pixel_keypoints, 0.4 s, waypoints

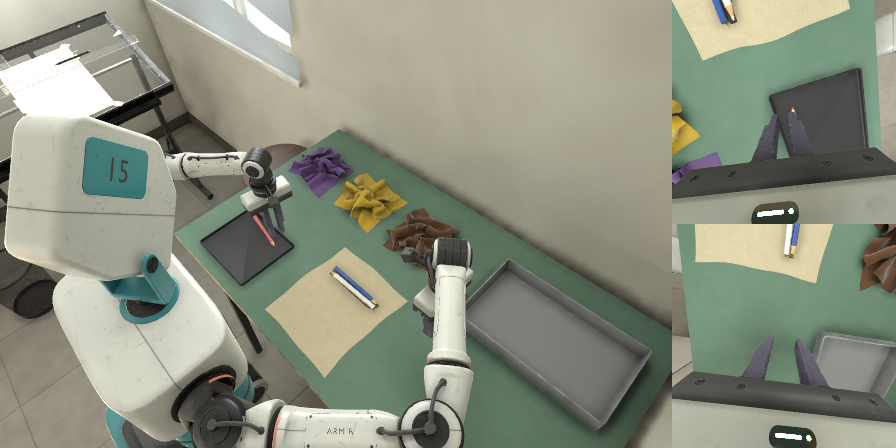R 224 224 964, 7 65 76, 73 -55 40, 40. L -174 16 1262, 8 65 76, -83 47 -31, 19. Base. Camera 1025, -7 -65 -76

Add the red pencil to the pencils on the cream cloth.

R604606500590660500606634500 L420461534423505532435497532 B500500500
